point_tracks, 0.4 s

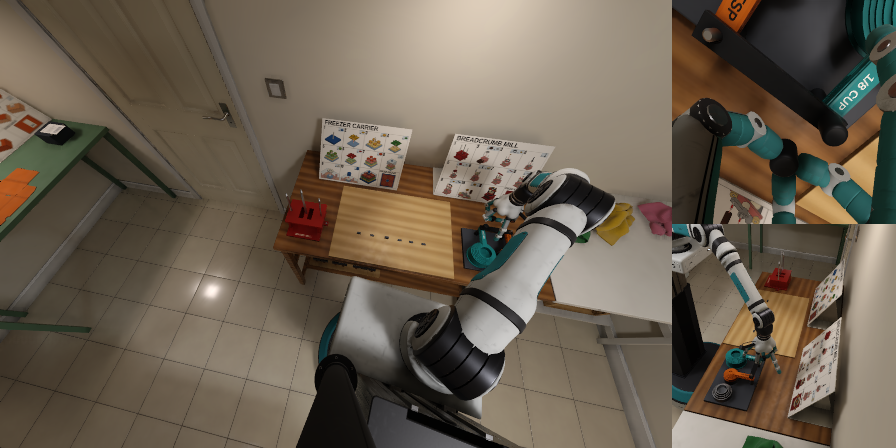R 684 -21 982, 0 47 88, -90 -39 20, 15, tips 0 -16 132, 90 -29 145, 9 13 132, -9 12 132, -100 -32 140. Base. Camera 963, 0 -47 -88
0: (510.1, 203.4, 0.875)
1: (495.3, 219.8, 0.978)
2: (486.9, 216.7, 0.985)
3: (0.000, -0.016, 0.132)
4: (0.090, -0.029, 0.145)
5: (0.009, 0.013, 0.132)
6: (-0.009, 0.012, 0.132)
7: (-0.100, -0.032, 0.140)
base: (0.000, 0.000, 0.000)

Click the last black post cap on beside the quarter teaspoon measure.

0: (534.5, 211.4, 0.845)
1: (514.8, 226.4, 0.950)
2: (509.6, 225.3, 0.953)
3: (0.000, -0.011, 0.129)
4: (0.090, -0.029, 0.144)
5: (0.006, 0.008, 0.129)
6: (-0.006, 0.009, 0.129)
7: (-0.100, -0.032, 0.141)
